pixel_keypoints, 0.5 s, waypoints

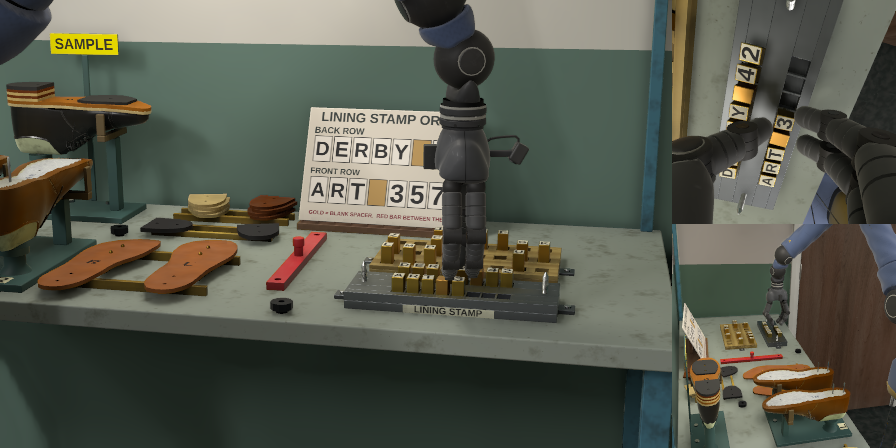R 164 46 1482, 1 97 25, -2 25 -97, 21, tips 0 -22 177, 15 19 177, -15 23 178. Base. Camera 1294, -1 -97 -25

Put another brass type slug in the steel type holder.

R643367617641480615640491616t500499500i500503501m500499500 B500500500
